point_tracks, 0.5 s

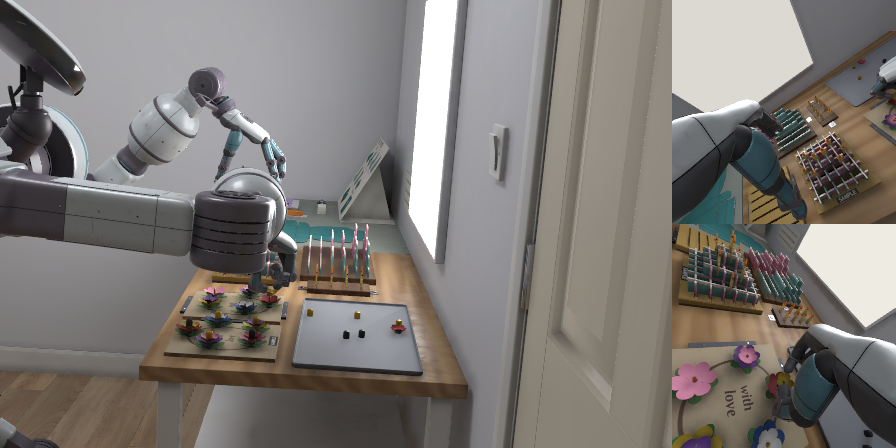R -139 147 1885, -7 98 18, 66 -9 75, 12, tips 24 34 134, 26 78 136, 8 55 88. L -218 -119 2190, -7 98 18, -100 -7 1, 119, tips 21 14 152, 30 -130 154, 6 -130 154. Camera 538, 7 -98 -18
0: (273.8, 236.7, 1.864)
1: (265.5, 292.2, 1.874)
2: (276.0, 290.0, 1.897)
3: (0.024, 0.034, 0.134)
4: (0.026, 0.078, 0.136)
5: (0.008, 0.055, 0.088)
10: (250.2, 127.7, 2.168)
11: (220.3, 173.7, 2.190)
12: (275.6, 177.5, 2.189)
13: (0.021, 0.014, 0.152)
14: (0.030, -0.130, 0.154)
15: (0.006, -0.130, 0.154)

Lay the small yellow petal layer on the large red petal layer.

0: (273.5, 240.9, 1.865)
1: (265.5, 296.3, 1.876)
2: (275.6, 294.1, 1.898)
3: (0.024, 0.035, 0.133)
4: (0.026, 0.077, 0.135)
5: (0.008, 0.054, 0.089)
10: (250.3, 127.7, 2.168)
11: (220.3, 173.8, 2.190)
12: (275.6, 177.5, 2.190)
